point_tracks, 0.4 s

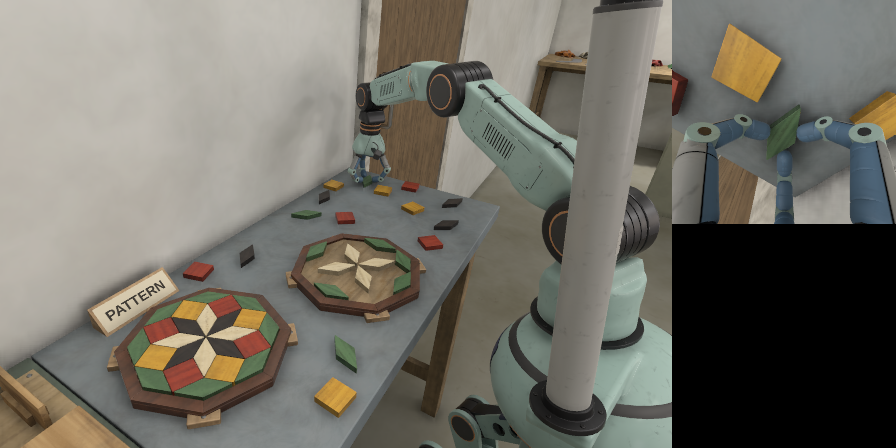R 91 -132 1293, -4 87 50, -95 -19 26, 32, tips 0 -25 133, 20 13 132, -20 13 133. Base. Camera 525, 3 -87 -49
0: (368.1, 141.2, 1.233)
1: (373.4, 180.8, 1.286)
2: (356.8, 178.0, 1.299)
3: (0.000, -0.025, 0.133)
4: (0.020, 0.013, 0.132)
5: (-0.020, 0.013, 0.133)
base: (0.000, 0.000, 0.000)

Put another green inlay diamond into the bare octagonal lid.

0: (368.3, 138.5, 1.229)
1: (371.3, 178.0, 1.284)
2: (359.3, 175.9, 1.293)
3: (0.000, -0.021, 0.131)
4: (0.018, 0.010, 0.130)
5: (-0.017, 0.009, 0.131)
